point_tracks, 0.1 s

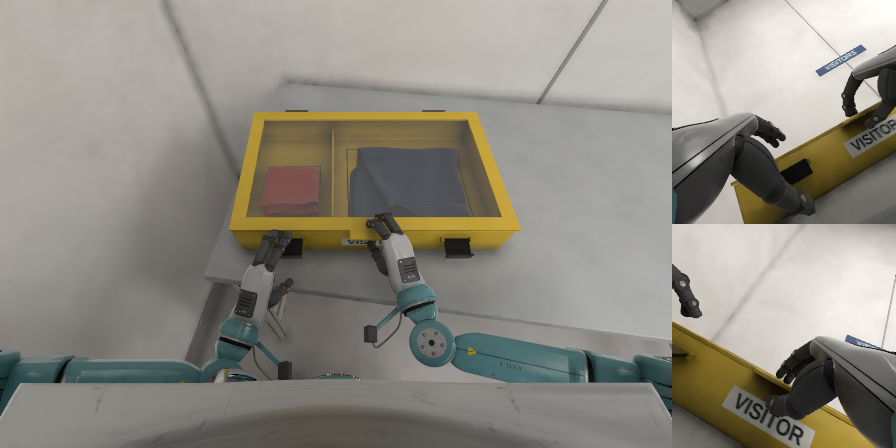R 72 22 596, -34 -36 87, 1 -93 -38, 29, tips 15 26 125, 21 68 125, 4 71 126. L -95 71 576, 35 -38 86, 0 91 40, 88, tips 15 5 124, 21 -99 125, 4 -98 126. Base. Head 0 58. Camera 602, 0 -53 -85
0: (404.1, 262.9, 0.491)
1: (371.0, 245.4, 0.605)
2: (372.3, 222.9, 0.587)
3: (0.015, 0.026, 0.125)
4: (0.021, 0.068, 0.125)
5: (0.004, 0.071, 0.126)
10: (248.4, 296.9, 0.473)
11: (287.5, 283.5, 0.598)
12: (283.5, 234.5, 0.554)
13: (0.015, 0.005, 0.124)
14: (0.021, -0.099, 0.125)
15: (0.004, -0.098, 0.126)
base: (0.000, 0.000, 0.000)
head: (-0.001, 1.012)

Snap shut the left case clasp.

0: (403.5, 262.8, 0.496)
1: (370.8, 243.1, 0.607)
2: (371.6, 227.5, 0.595)
3: (0.015, 0.025, 0.125)
5: (0.004, 0.061, 0.124)
10: (251.5, 289.2, 0.485)
11: (288.7, 277.1, 0.610)
12: (285.3, 229.0, 0.566)
14: (0.021, -0.098, 0.125)
15: (0.004, -0.098, 0.125)
